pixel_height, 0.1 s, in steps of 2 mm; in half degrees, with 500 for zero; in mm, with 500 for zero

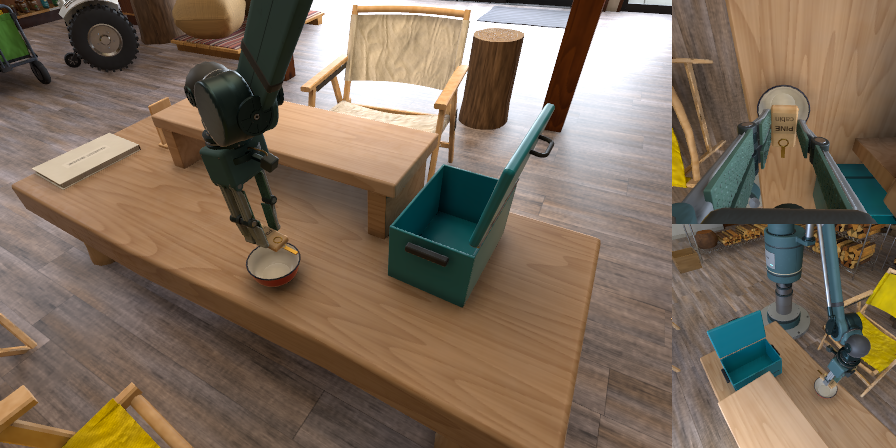R -187 553 653, 13 99 -6, 56 -2 83, 44. Camera 1070, -4 65 76, 100 6 0

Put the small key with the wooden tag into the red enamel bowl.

R263228256500500500490
